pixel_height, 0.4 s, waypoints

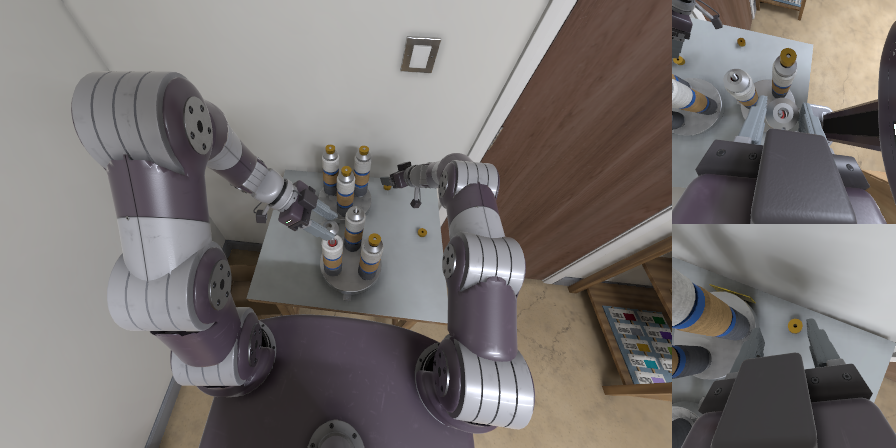R 202 736 673, -31 72 62, 90 1 44, 62. L -18 552 352, 70 71 -8, -12 0 -99, 47. Base. Camera 837, 0 84 54, 100 0 0

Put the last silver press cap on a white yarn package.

R391176080501504500500 L332225282500500499490 B500500500
